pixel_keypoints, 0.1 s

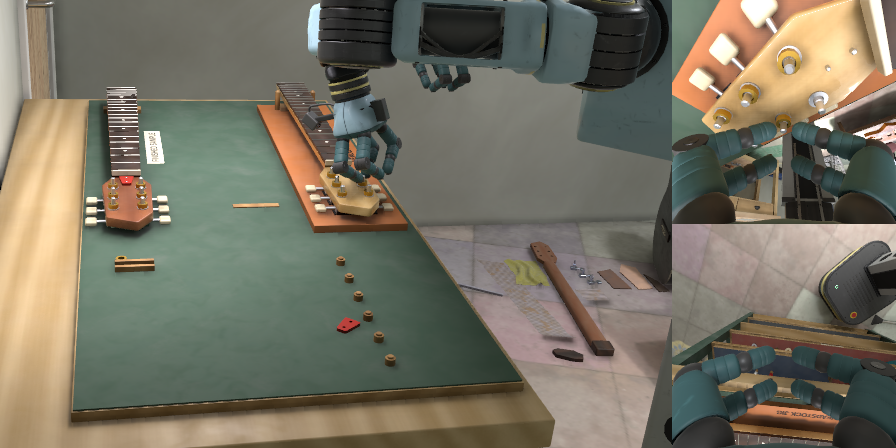R 189 -241 1767, -7 91 40, 36 40 -84, 13, tips 19 -15 109, 19 15 109, -19 14 109, -19 -14 109. L 59 -61 1439, 26 94 22, 46 -32 82, 12, tips 19 14 109, 19 -14 109, -19 -14 109, -19 15 109. Base. Camera 574, 7 -91 -40

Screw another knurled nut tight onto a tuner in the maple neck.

R608209500597302499603308501t500500500i500500500m500500500r500500500 L516328490537427509541439508t500500500i500500500m500501499r500500500 B500500500
